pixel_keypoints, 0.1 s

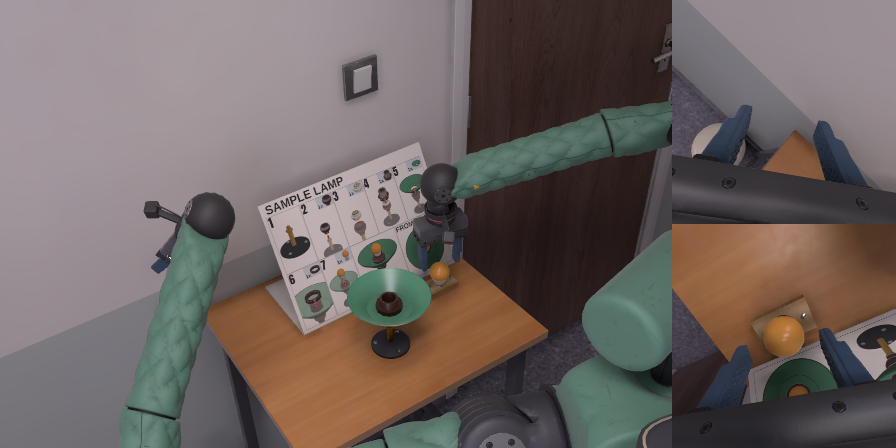R 233 82 1723, 7 79 61, -95 24 -21, 68. L -325 58 1494, -51 33 79, 45 -68 57, 63. Camera 1220, -7 -79 -61

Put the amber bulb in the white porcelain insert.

R603502508620556508584571508 L355513500
